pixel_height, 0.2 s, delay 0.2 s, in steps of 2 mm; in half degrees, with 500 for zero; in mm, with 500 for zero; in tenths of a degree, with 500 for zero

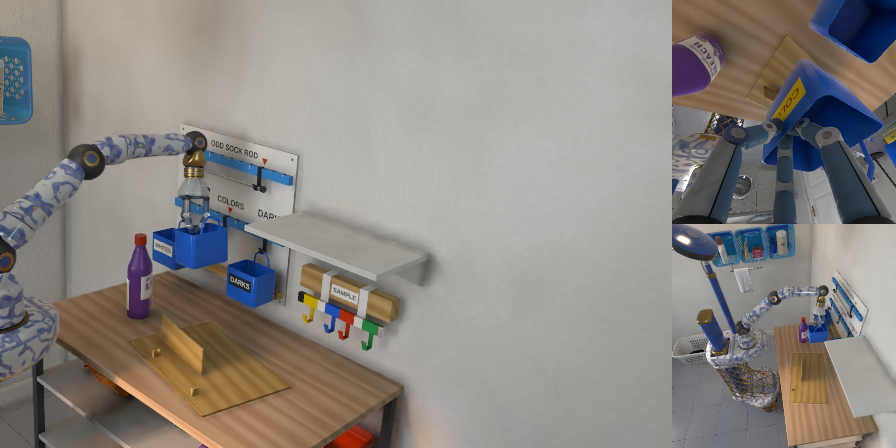R -359 637 1858, 8 95 -30, 71 -26 -65, 0, tips 0 -9 146, 6 5 146, -5 5 147. Base. Camera 1759, 3 30 95, 99 -11 0

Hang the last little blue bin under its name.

R190223562500429500501t500513493i485490489m515489489 B500500500
